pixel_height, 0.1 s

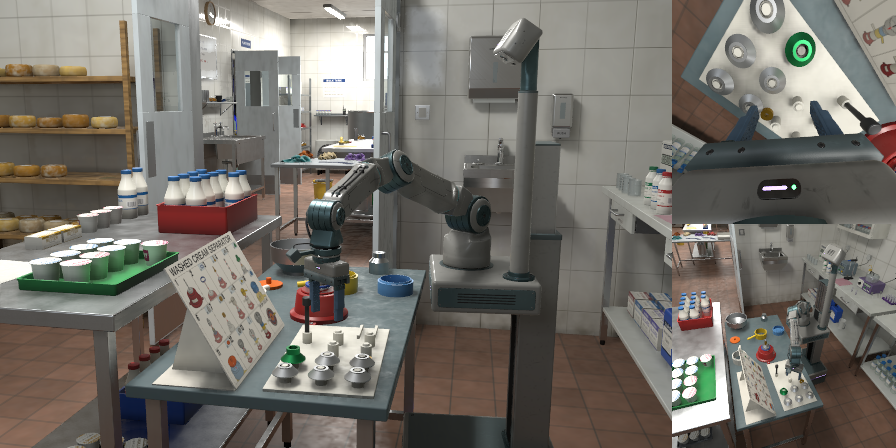R -21 471 1458, 1 100 1, -64 0 77, 74. Base. Camera 609, 0 18 98, 100 0 0

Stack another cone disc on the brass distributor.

R326328104499503501500 B500500500
